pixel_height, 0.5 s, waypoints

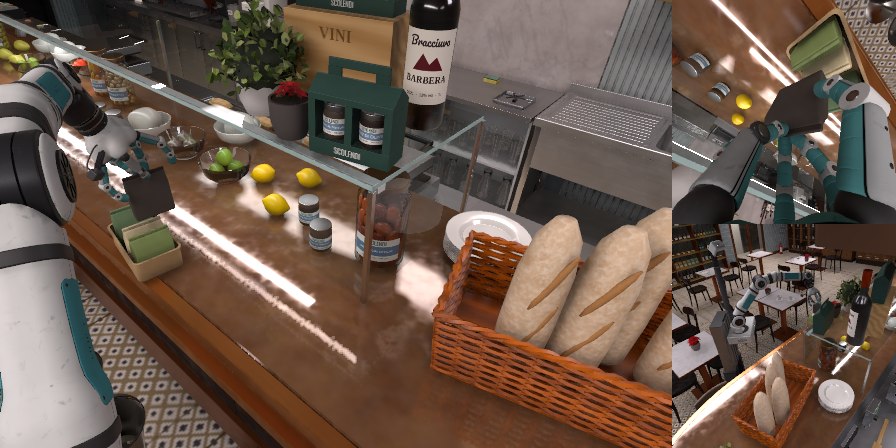R -411 500 854, 28 89 35, -63 -10 77, 5, tips 0 -4 146, 62 -20 147, 6 13 146, -6 11 146, -62 -20 147. Camera 747, 1 60 80, 100 -2 0

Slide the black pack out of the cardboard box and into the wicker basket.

R207184270503526500495t500514490i501500500m497490495r505489494l499500500
